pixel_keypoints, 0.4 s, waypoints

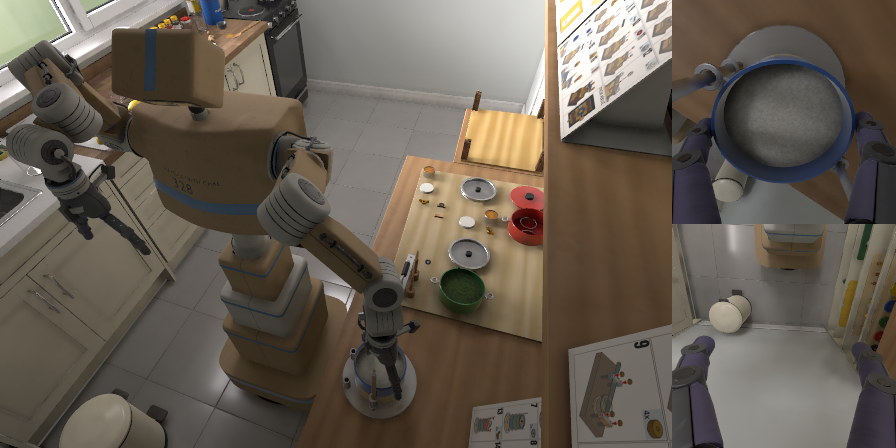R -453 36 774, 7 67 74, 94 20 -26, 126, tips 0 -74 146, 0 74 147. L 102 323 868, 7 67 74, 43 65 -63, 126, tips 0 74 147, 0 -73 147. Base. Camera 957, -7 -67 -74

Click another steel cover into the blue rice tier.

R247462500 L544661464t500500499i500500500
